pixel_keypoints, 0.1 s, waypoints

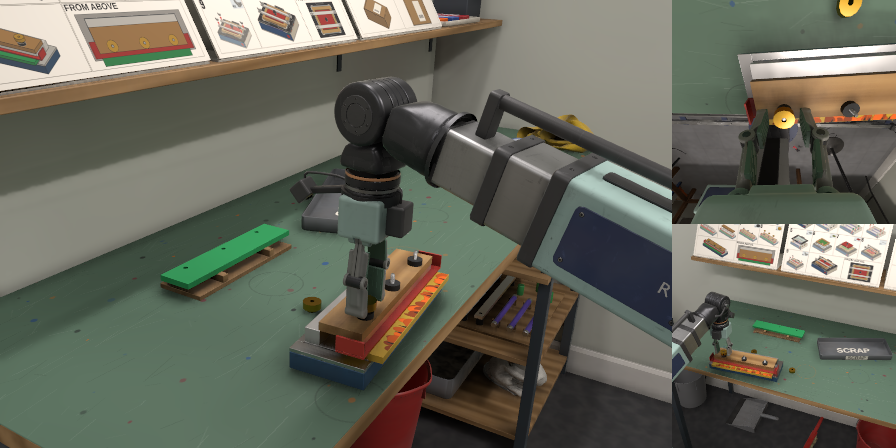R 36 89 815, -4 93 36, 46 -30 84, 40. Base. Camera 469, 3 -93 -36

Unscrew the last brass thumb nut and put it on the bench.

R534469500521617510536597491 B500500500
